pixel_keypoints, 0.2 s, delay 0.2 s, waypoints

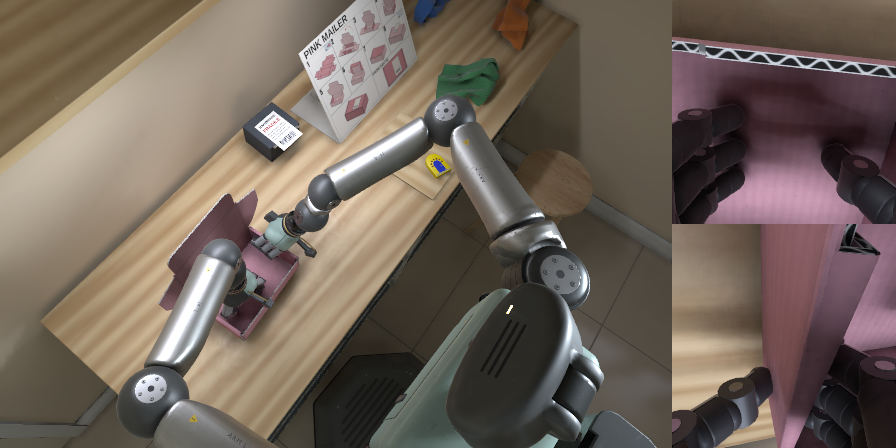R -183 45 1209, -55 28 78, -41 73 -55, 3, tips 0 -14 143, 23 8 145, 0 7 146, -23 6 145. L -233 187 1172, -5 39 92, -52 77 -36, 48, tips 0 33 145, 23 -34 147, 0 -32 146, -23 -33 147. Base. Camera 1999, 5 -40 -91

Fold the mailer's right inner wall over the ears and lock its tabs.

R445516496430523501426530506t500522489i500489495m500486493r500484492 L399595506397634504416594507t500511501i500498501m500500500r500497500 B500500501
